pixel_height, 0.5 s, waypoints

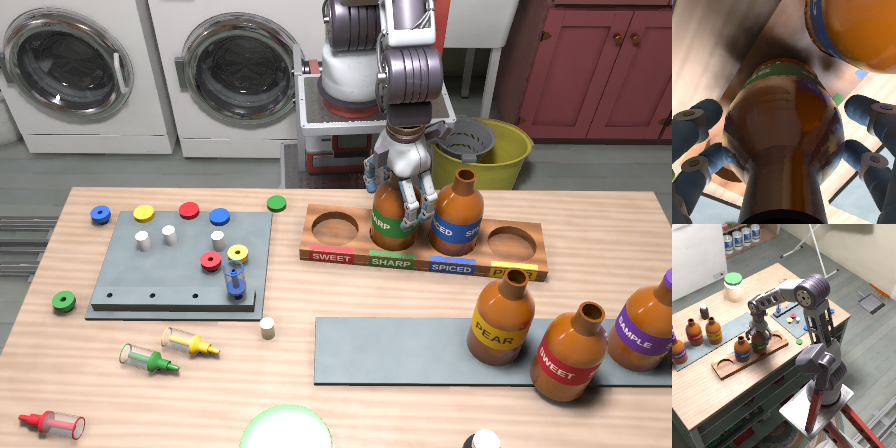R 112 747 755, 0 100 0, 52 0 -85, 85, tips 18 -51 146, 18 51 147, -18 51 147, -18 -51 146. Base. Camera 862, 1 73 68, 100 -1 0

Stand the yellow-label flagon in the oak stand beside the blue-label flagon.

R404161209500501500499i500500500m500500500r500500500 B500500500
